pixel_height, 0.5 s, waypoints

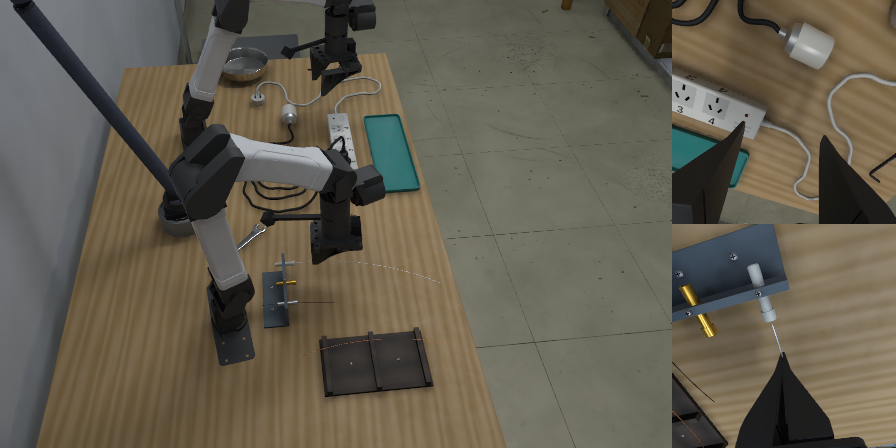R -43 975 825, 2 100 2, -5 -2 100, 0. L -45 918 1379, -2 100 -2, -31 1 95, 75. Camera 1028, 0 72 69, 100 0 0

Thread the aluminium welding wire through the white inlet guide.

R315260053500501500500
